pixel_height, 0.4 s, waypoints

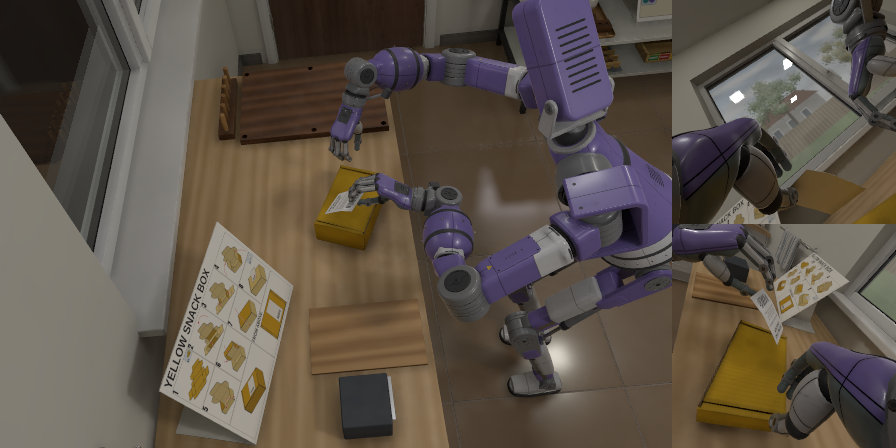R -48 1284 1221, 9 100 -1, -61 5 -79, 27, tips 15 26 124, 21 68 125, 4 68 126, -12 69 121. L -35 1236 1019, -87 50 6, 48 86 -18, 22, tips 15 -28 124, 21 -65 125, 4 -65 125, -13 -65 121. Base. Camera 1429, -6 80 60, 100 7 0

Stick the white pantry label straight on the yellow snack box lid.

R351151145500500500501t500499500i500500500m500500500r500500500 L367182154506481525501t500499500i500500500m500500500r500500500 B500500500
